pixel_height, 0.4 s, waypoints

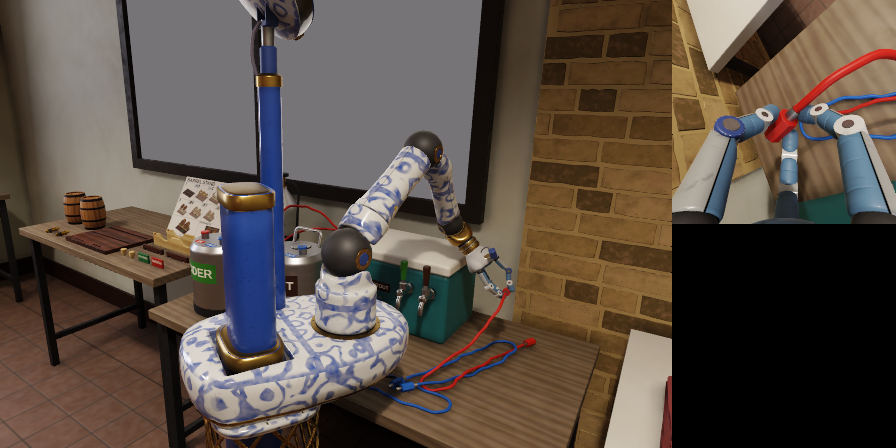R 500 544 1272, 62 71 -33, -73 68 10, 22, tips 0 -13 149, 16 14 147, -15 17 148. Base. Camera 752, 0 26 96, 100 -1 0

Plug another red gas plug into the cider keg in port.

R505269294456475463485t500512493i499488498m505474492 B500500500
